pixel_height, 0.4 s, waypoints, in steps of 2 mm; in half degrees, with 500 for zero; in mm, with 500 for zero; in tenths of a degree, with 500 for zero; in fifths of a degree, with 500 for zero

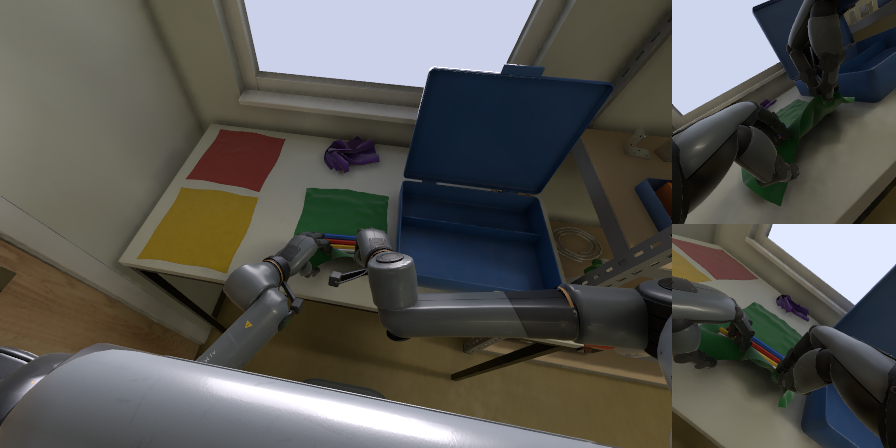R 57 600 309, -10 99 12, 4 -12 99, 0, tips 15 42 123, 24 49 124, 6 50 126, -13 47 121. L -39 643 326, 35 91 24, -40 37 -84, 38, tips 17 -20 124, 26 -74 125, 6 -74 124, -15 -74 121. Base. Head 10 56. Camera 1476, 0 83 56, 100 0 0

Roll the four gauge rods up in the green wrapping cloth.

R359257438t505526488i499483492m500490495r500500500 L327259416501510495499t500500500i500500500m500500500r500500500 B500500500
